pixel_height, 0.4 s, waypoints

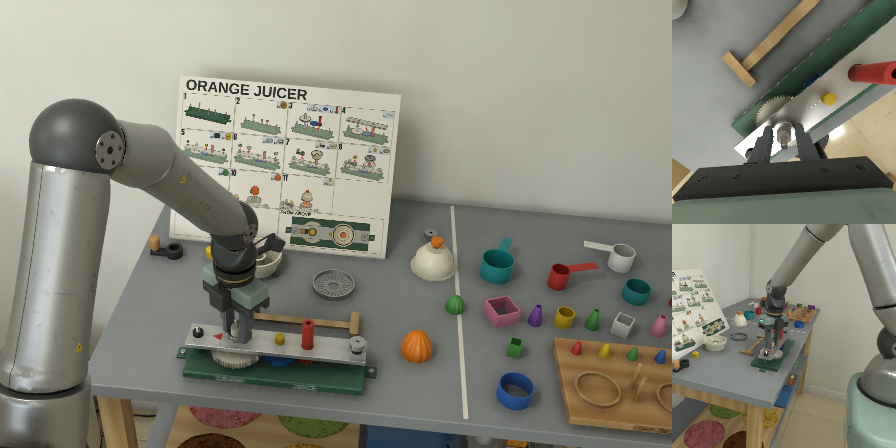R -120 918 938, 1 100 0, 76 -1 -64, 31. Base. Camera 990, 3 59 81, 100 -5 0

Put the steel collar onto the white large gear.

R236331066500500500490
